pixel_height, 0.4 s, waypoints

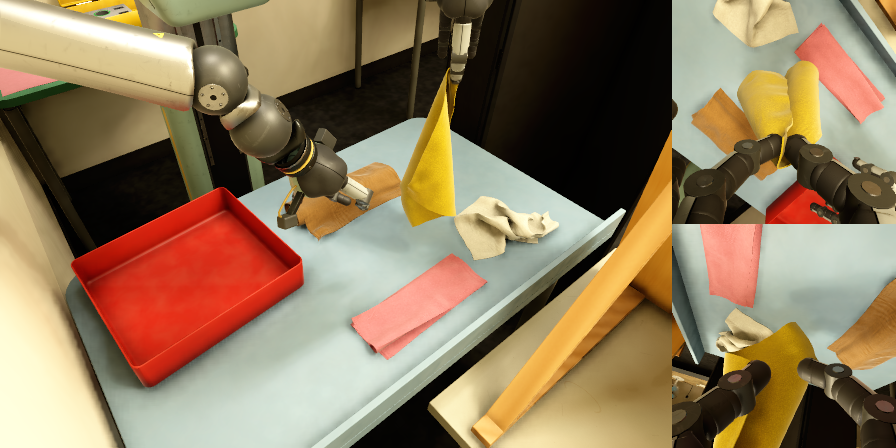R 18 502 558, 50 81 30, -78 27 57, 18, tips 0 -18 145, 23 102 129, 0 17 147, -23 103 129. L 180 334 669, 5 100 -5, -19 -4 -98, 0, tips 0 8 146, 23 -77 145, 0 -7 148, -23 -78 145. Base. Camera 714, -1 70 71, 100 2 0

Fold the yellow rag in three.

R355206196521519496501t500499500i500500500m500500500r500499500 L457065386499516500500t500487494i500500500m500519490r500500500 B500500500
